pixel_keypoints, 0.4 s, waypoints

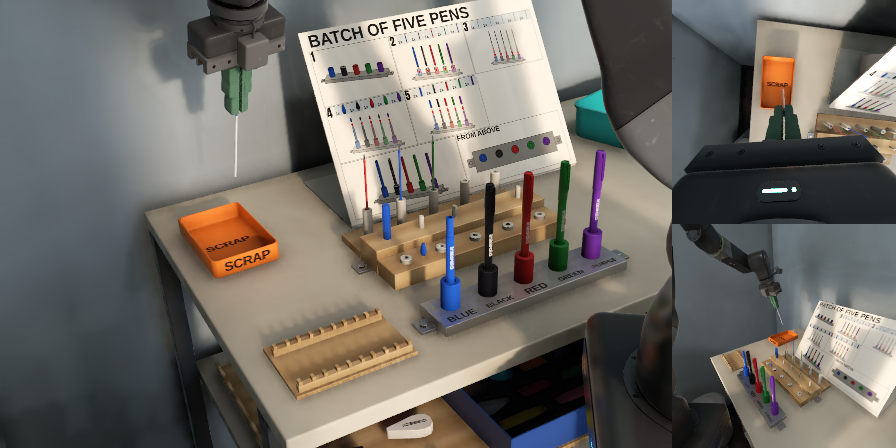R -128 -157 984, -10 70 71, 79 -38 49, 3. Camera 550, -7 -88 -47

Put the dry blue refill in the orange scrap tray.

R380275553370378558382372554
